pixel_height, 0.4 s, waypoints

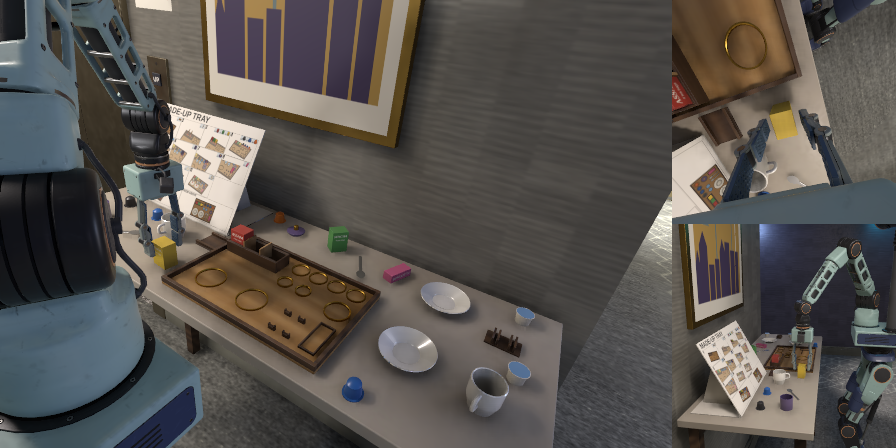R -345 461 723, 0 100 0, -58 0 -81, 54. Base. Camera 521, 5 46 89, 99 -10 0

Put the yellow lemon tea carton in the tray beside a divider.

R162241059500500500476
